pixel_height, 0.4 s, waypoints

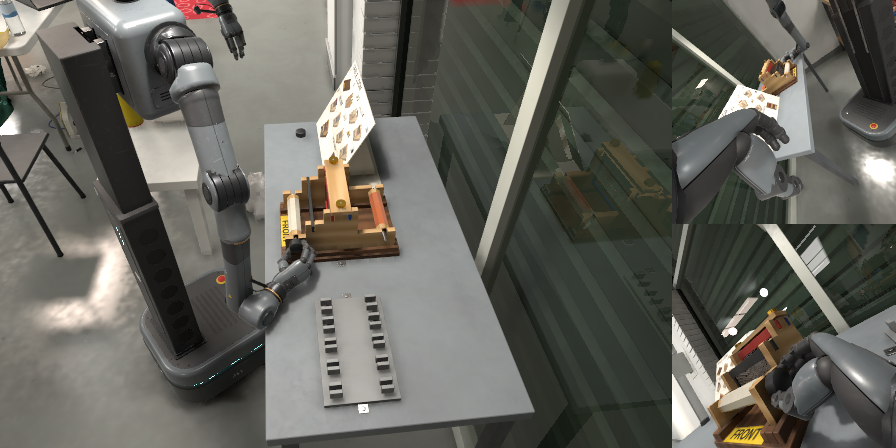R -110 1037 958, -1 12 99, 94 -35 5, 27, tips 15 25 123, 26 71 125, 6 67 124, -14 43 56. L -384 859 1814, 12 99 -2, -50 8 86, 52, tips 17 -12 124, 27 -81 125, 6 -81 125, -13 -40 66. Base. Camera 1105, 0 70 71, 100 0 0

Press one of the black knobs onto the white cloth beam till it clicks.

R295249068499500500485t508548475i497470489m500476488r500500500 L234051247500500500499t500500500i500500500m500500500r500500499 B500500499
